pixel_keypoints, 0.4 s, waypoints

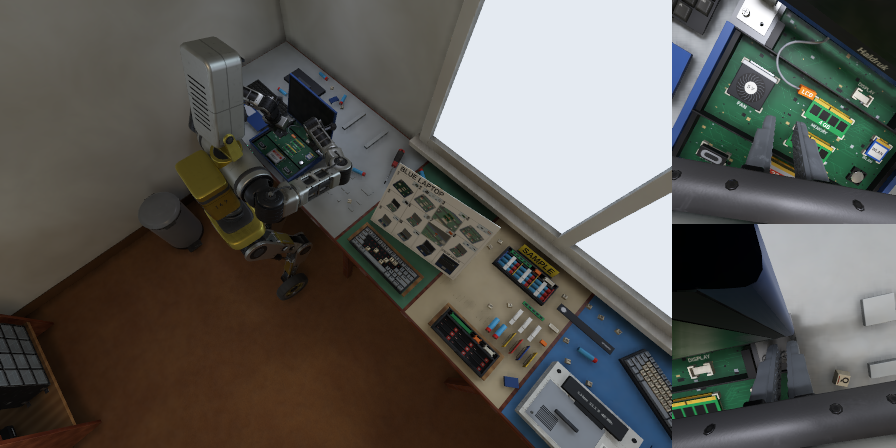R -61 -346 1508, 17 27 95, 66 68 -32, 8. L -253 -437 1507, 13 23 96, 87 44 -22, 20. Base. Camera 1268, -2 -41 -91

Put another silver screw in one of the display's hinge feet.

R480370501483387503489395500 L438341500 B500500500
